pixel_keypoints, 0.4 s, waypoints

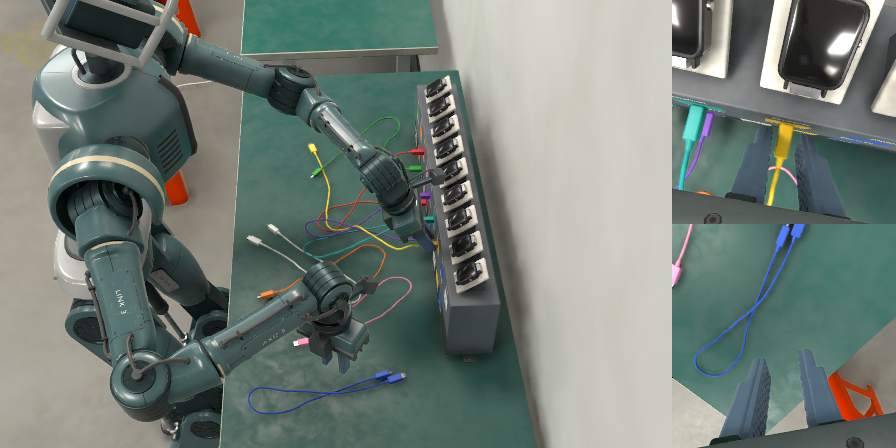R -1 229 1515, 6 65 76, 84 37 -39, 24. L 181 33 1774, 48 59 64, 3 72 -69, 20. Base. Camera 1427, -2 -69 -72

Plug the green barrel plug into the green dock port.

R494642500 L550440493578511491578488491 B500500500
